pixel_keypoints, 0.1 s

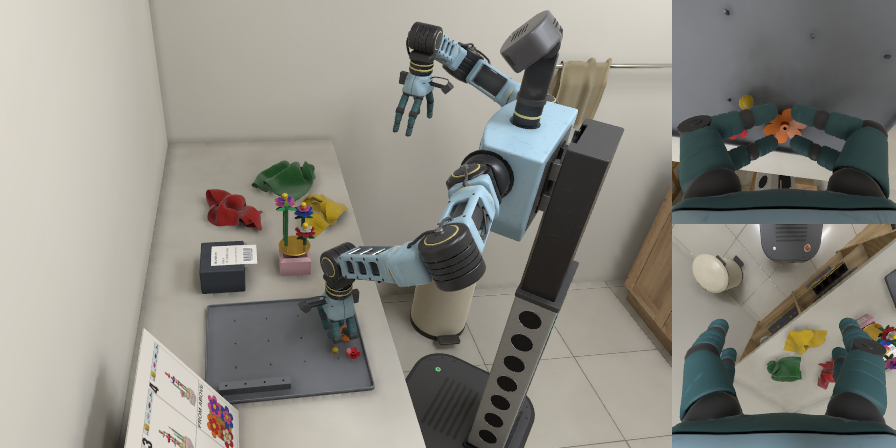R 206 -276 1519, -5 80 59, -53 48 -70, 112, tips 19 -66 131, 19 66 131, -19 66 131, -19 -66 131. L -2 255 1334, -5 80 60, -36 -57 74, 11, tips 19 14 109, 19 -14 109, -19 -14 109, -19 14 109. Base. Camera 1855, 6 -80 -59

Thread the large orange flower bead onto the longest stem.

R582280500 L499615509495662509500676509t500500500i500500500m500500500r500500500 B500500500
